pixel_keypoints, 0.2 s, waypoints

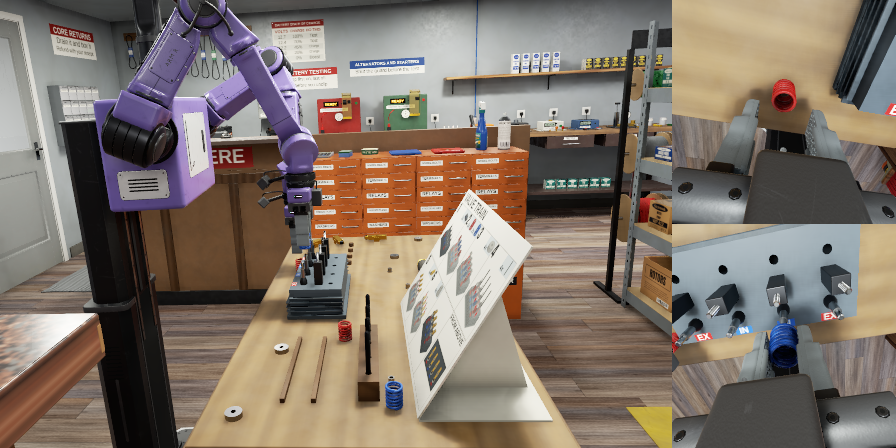R -73 33 1123, 5 97 25, -6 25 -97, 26. L -104 62 1356, 5 97 24, -7 24 -97, 46. Base. Camera 474, -5 -97 -25

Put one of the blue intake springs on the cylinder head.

R465448501469522490467526512 L459469500 B500500500
